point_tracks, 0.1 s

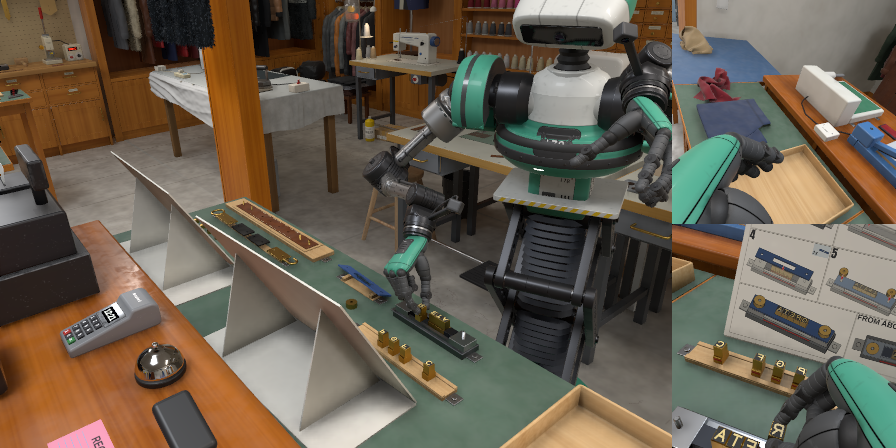R 166 161 1068, 30 95 3, -81 27 -51, 1, tips 15 35 125, 16 59 125, 7 44 65, -10 41 57, -22 41 52. L 385 -71 763, -69 72 3, -38 -40 83, 96, tips 15 12 123, 21 -106 124, 4 -106 125, -13 -107 122, -28 -104 102. Camera 1499, -5 -91 -42
0: (401.4, 246.7, 1.064)
1: (423.4, 302.8, 1.073)
2: (415.4, 306.6, 1.062)
3: (0.015, 0.035, 0.125)
4: (0.016, 0.059, 0.125)
5: (0.007, 0.044, 0.065)
6: (-0.010, 0.041, 0.057)
7: (-0.022, 0.041, 0.052)
10: (669.2, 110.5, 0.760)
11: (577.4, 159.7, 0.811)
12: (643.8, 186.8, 0.715)
13: (0.015, 0.012, 0.123)
14: (0.021, -0.106, 0.124)
15: (0.004, -0.106, 0.125)
16: (-0.013, -0.107, 0.122)
17: (-0.028, -0.104, 0.102)

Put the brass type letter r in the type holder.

0: (406.8, 245.7, 1.071)
1: (428.5, 301.4, 1.081)
2: (421.1, 305.1, 1.070)
3: (0.017, 0.048, 0.121)
4: (0.018, 0.049, 0.122)
5: (0.007, 0.045, 0.063)
6: (-0.010, 0.042, 0.056)
7: (-0.021, 0.041, 0.051)
10: (669.0, 110.1, 0.760)
11: (577.4, 159.3, 0.812)
12: (643.7, 186.2, 0.716)
